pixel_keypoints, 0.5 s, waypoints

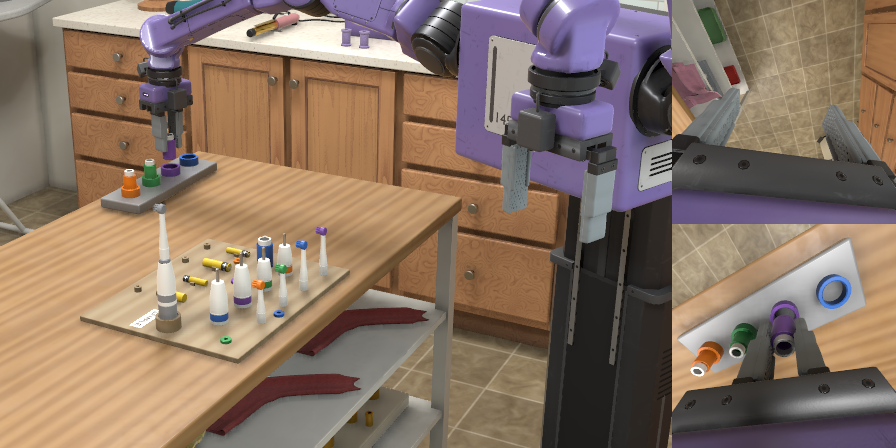R -331 -160 2152, 0 93 37, 68 -27 68, 26. L 223 -11 1120, 0 93 37, 62 30 -73, 94. Base. Camera 742, 0 -93 -37

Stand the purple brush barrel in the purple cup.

R331299502326390503341383501 L723315500 B500500500
